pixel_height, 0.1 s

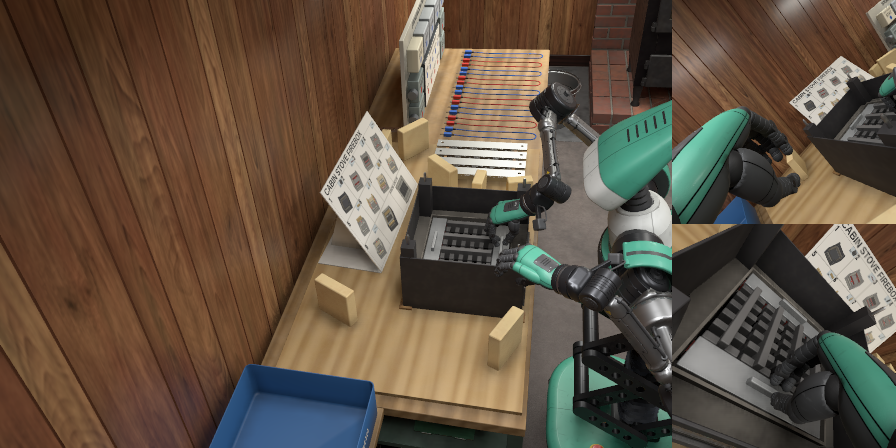R 297 1218 1363, -3 99 12, -95 -7 31, 5, tips 13 35 125, 24 55 126, 5 56 125, -10 43 56, -22 42 51. L 265 1043 1061, -38 81 44, 53 58 -62, 22, tips 15 -28 124, 20 -66 125, 4 -66 125, -13 -66 122, -27 -68 109. Base. Camera 1360, -7 63 77, 99 11 0

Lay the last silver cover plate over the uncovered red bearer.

R501230176500499501505t500498500i499505500m500504500r500500501l500500500 L514272316500500500499t500500500i500500500l500500500
